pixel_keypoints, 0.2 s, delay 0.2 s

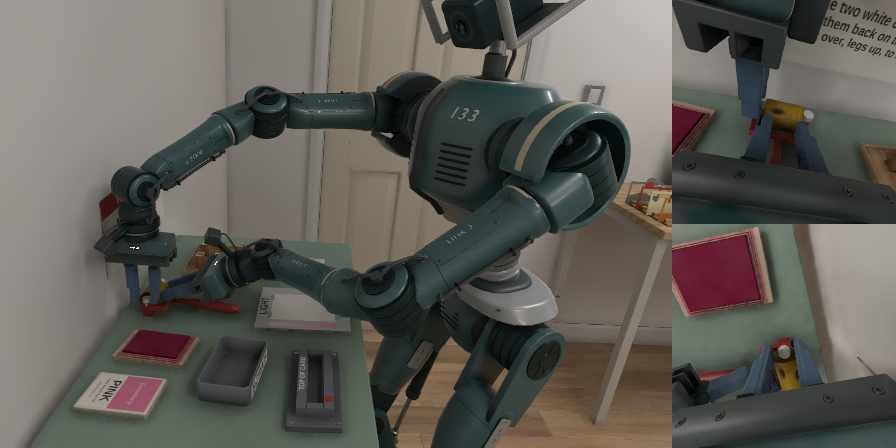R -351 131 889, -7 93 37, -100 -8 2, 26. L -316 126 930, -94 30 17, 5 -36 93, 29. Base. Camera 520, 7 -93 -37

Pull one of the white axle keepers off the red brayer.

R304517502315608501304606501 L392578501340597502332617502 B500500500
